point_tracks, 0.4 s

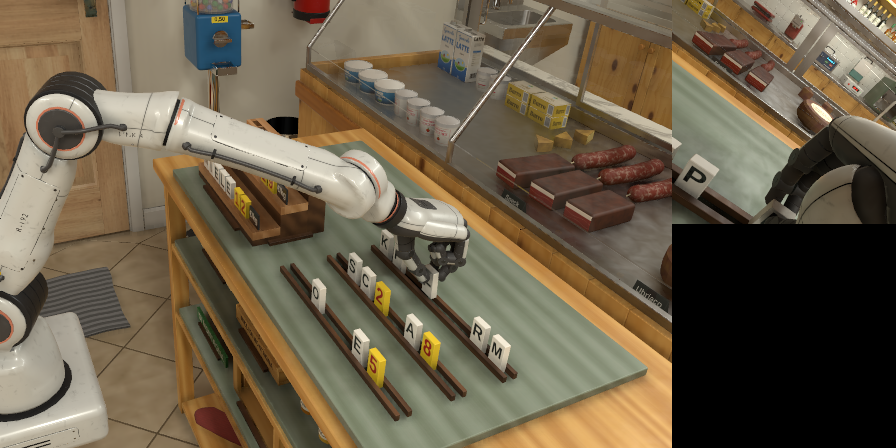R 170 84 1268, 15 80 59, 87 -38 30, 7, tips 22 52 176, 33 80 177, 8 80 177, -14 57 88, -30 57 79. Base. Camera 784, 6 -86 -51
0: (425.1, 216.2, 1.197)
1: (423.6, 272.9, 1.263)
2: (436.2, 266.8, 1.272)
3: (0.022, 0.052, 0.176)
4: (0.033, 0.080, 0.177)
5: (0.008, 0.080, 0.177)
6: (-0.014, 0.057, 0.088)
7: (-0.030, 0.057, 0.079)
base: (0.000, 0.000, 0.000)

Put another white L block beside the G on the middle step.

0: (416.5, 167.8, 1.175)
1: (417.3, 227.3, 1.243)
2: (426.7, 222.8, 1.249)
3: (0.024, 0.068, 0.171)
4: (0.032, 0.072, 0.175)
5: (0.008, 0.073, 0.174)
6: (-0.014, 0.059, 0.082)
7: (-0.030, 0.058, 0.074)
